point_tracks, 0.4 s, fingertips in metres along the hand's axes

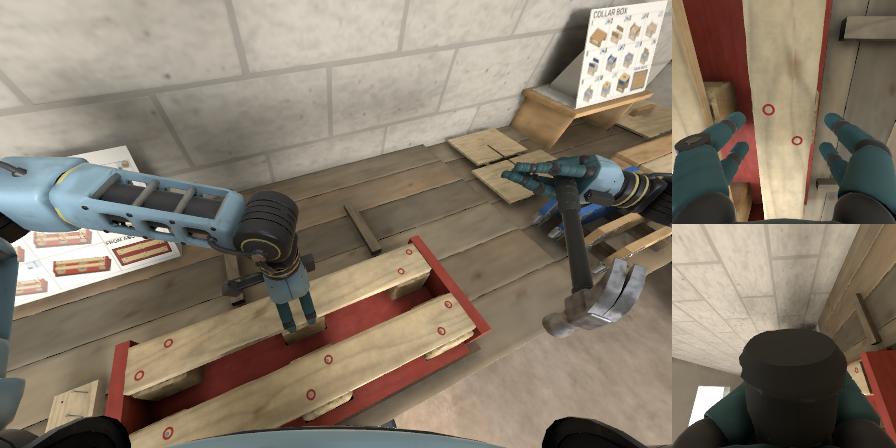R 355 -105 457, -91 -31 27, -1 67 74, 0, tips 19 22 128, 19 31 141, -19 11 140, -19 -10 140. L -80 143 465, 1 63 78, -38 -72 59, 82, tips 19 50 131, 19 -48 132, -19 -49 132, -19 49 131. Base. Head 0 50. Camera 554, 0 -64 -77
0: (600.3, 184.0, 0.425)
1: (526.5, 162.6, 0.450)
2: (520.3, 171.5, 0.465)
3 thumb: (0.019, 0.022, 0.128)
4 index: (0.019, 0.031, 0.141)
5 middle: (-0.019, 0.011, 0.140)
6 ring: (-0.019, -0.010, 0.140)
10: (281.9, 266.8, 0.372)
11: (286.1, 275.2, 0.495)
12: (300.8, 323.2, 0.435)
13 thumb: (0.019, 0.050, 0.131)
14 index: (0.019, -0.048, 0.132)
15 middle: (-0.019, -0.049, 0.132)
16 ring: (-0.019, 0.049, 0.131)
base: (0.000, 0.000, 0.000)
head: (0.002, 0.880)

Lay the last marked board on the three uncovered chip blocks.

0: (601.2, 183.0, 0.423)
1: (526.5, 162.2, 0.450)
2: (520.5, 171.4, 0.464)
3 thumb: (0.019, 0.056, 0.090)
4 index: (0.019, -0.030, 0.119)
5 middle: (-0.019, 0.001, 0.137)
6 ring: (-0.019, -0.010, 0.139)
10: (279.8, 260.7, 0.357)
11: (284.5, 270.6, 0.481)
12: (299.8, 320.8, 0.419)
13 thumb: (0.019, 0.051, 0.132)
14 index: (0.019, -0.050, 0.132)
15 middle: (-0.019, -0.050, 0.132)
16 ring: (-0.019, 0.050, 0.131)
head: (0.000, 0.881)
